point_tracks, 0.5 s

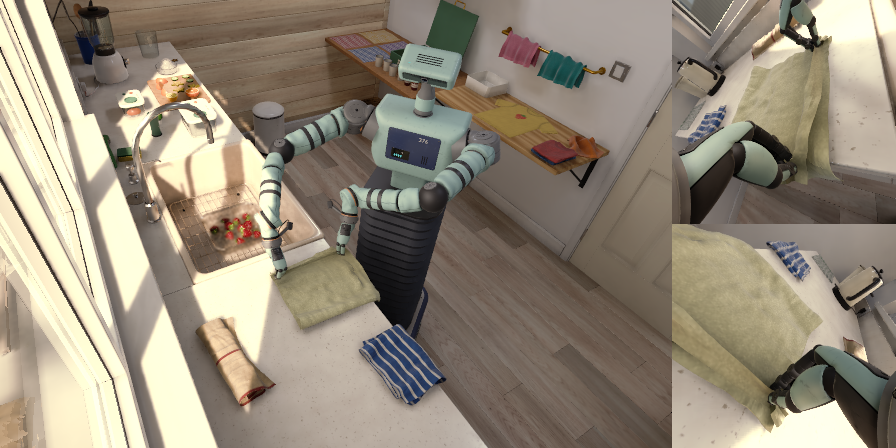R -191 170 1486, -16 66 73, 41 72 -56, 0, tips 13 31 105, 18 41 105, 2 39 105. L 19 94 1586, -4 65 76, 18 -74 65, 0, tips 14 -37 103, 17 -48 105, 4 -44 104. Base. Camera 2063, 6 -74 -67
0: (280.4, 251.8, 1.397)
1: (276.9, 271.4, 1.491)
2: (278.9, 276.1, 1.480)
3: (0.013, 0.031, 0.105)
4: (0.018, 0.041, 0.105)
5: (0.002, 0.039, 0.105)
10: (341.9, 227.6, 1.495)
11: (340.8, 247.1, 1.593)
12: (339.8, 251.5, 1.580)
13: (0.014, -0.037, 0.103)
14: (0.017, -0.048, 0.105)
15: (0.004, -0.044, 0.104)
base: (0.000, 0.000, 0.000)

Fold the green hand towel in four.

0: (279.2, 251.1, 1.404)
1: (276.2, 271.5, 1.496)
2: (278.1, 276.1, 1.484)
3: (0.015, 0.054, 0.096)
4: (0.016, 0.027, 0.099)
5: (0.004, 0.032, 0.102)
10: (341.1, 226.6, 1.506)
11: (340.0, 246.6, 1.602)
12: (339.0, 250.8, 1.588)
13: (0.015, -0.051, 0.096)
14: (0.017, -0.034, 0.099)
15: (0.004, -0.041, 0.102)
